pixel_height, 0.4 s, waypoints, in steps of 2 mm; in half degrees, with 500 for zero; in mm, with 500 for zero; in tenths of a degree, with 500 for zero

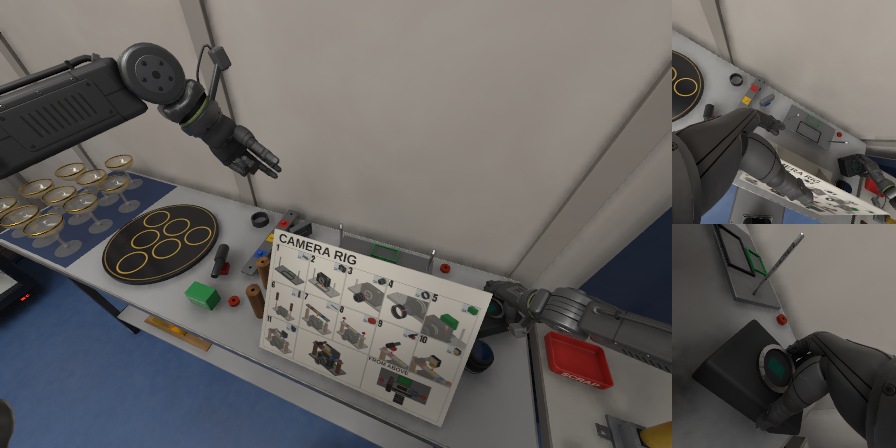R 393 616 334, 10 99 6, -22 -4 97, 81, tips 11 -9 103, 17 86 105, 3 84 105, -11 84 102, -23 79 90. L -109 257 412, 80 53 -28, 20 -68 -70, 81, tips 13 9 104, 20 -88 105, 5 -88 105, -8 -33 56, -18 -33 50. Base. Camera 1466, 0 70 72, 100 0 0

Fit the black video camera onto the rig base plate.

R484305424500517500486t501526504i500487502m500488500r500496501l500500500 L273165604500500501500t500501500i500500500m500499500r500500500l500500501 B500500500
